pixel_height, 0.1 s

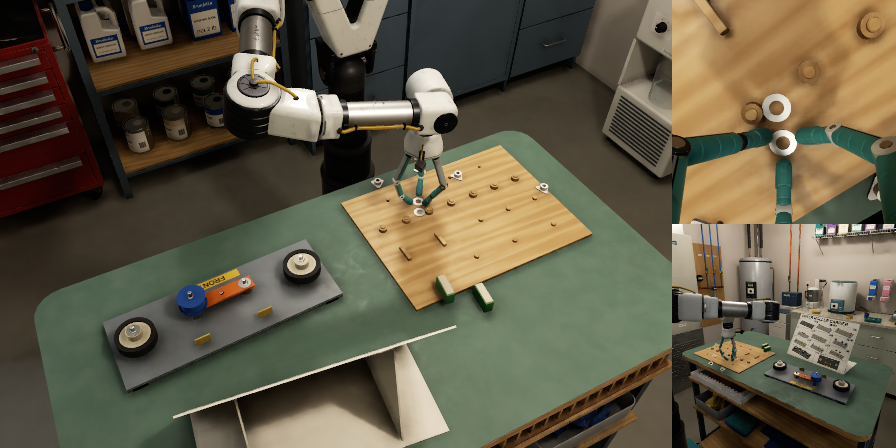R 167 1046 1057, 0 100 0, -76 0 65, 24, tips 0 -18 199, 16 9 199, -16 9 199. Base. Camera 1066, -2 73 68, 100 2 0

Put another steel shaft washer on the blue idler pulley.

R417197019500500500495t500505500i496498500m504498500 B500500500
